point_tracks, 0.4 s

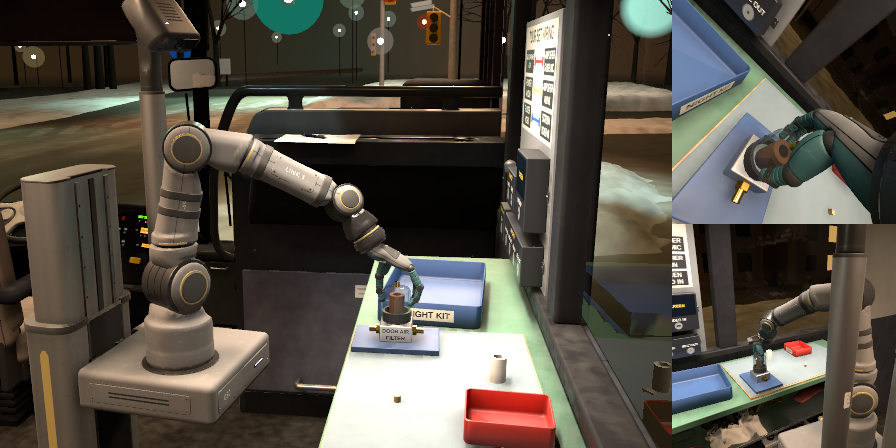R 120 146 1412, -1 98 22, 96 6 -26, 47, tips 14 10 105, 18 69 105, 3 69 105. Base. Camera 1424, 0 -97 -22
0: (397.4, 238.1, 1.386)
1: (379.2, 295.6, 1.421)
2: (412.8, 298.7, 1.403)
3: (0.014, 0.010, 0.105)
4: (0.018, 0.069, 0.105)
5: (0.003, 0.069, 0.105)
base: (0.000, 0.000, 0.000)

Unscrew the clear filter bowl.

0: (396.8, 238.5, 1.383)
1: (383.0, 299.0, 1.401)
2: (407.2, 296.2, 1.419)
3: (0.012, 0.029, 0.102)
4: (0.018, 0.055, 0.103)
5: (0.004, 0.063, 0.104)
